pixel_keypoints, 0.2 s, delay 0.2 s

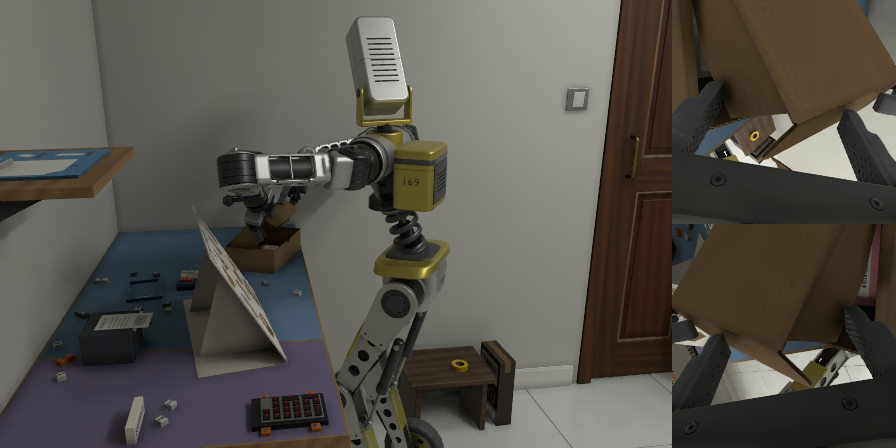R -168 -49 2015, -31 85 -42, 9 46 88, 93. L -211 -3 1869, 9 45 89, 31 -86 41, 93. Base. Camera 685, -1 -96 -29

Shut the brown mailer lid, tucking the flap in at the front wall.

R468441492451479500453495499 L433476505443487504427527502 B500500500
